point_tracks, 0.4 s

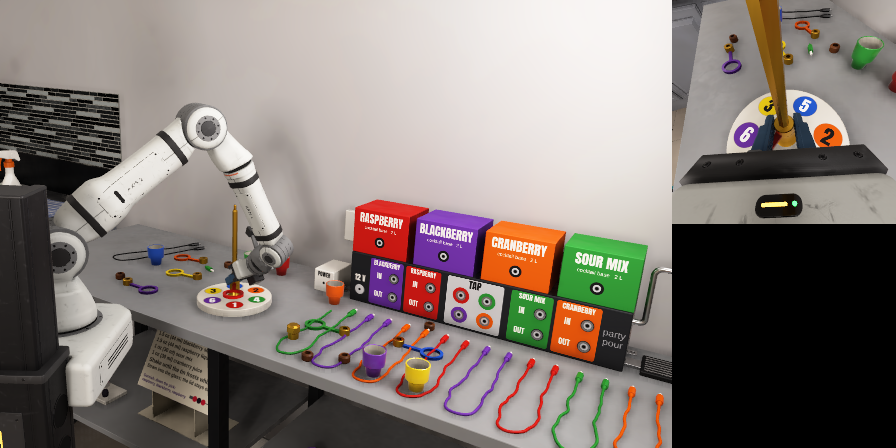R -286 155 1642, -60 39 70, 71 -15 69, 26. Base. Camera 1518, 5 -97 -26
0: (255.1, 263.3, 1.558)
1: (226.8, 279.7, 1.626)
2: (240.4, 276.2, 1.658)
base: (0.000, 0.000, 0.000)

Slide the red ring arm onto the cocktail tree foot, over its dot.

0: (254.8, 263.4, 1.559)
1: (224.7, 280.2, 1.622)
2: (241.8, 275.8, 1.663)
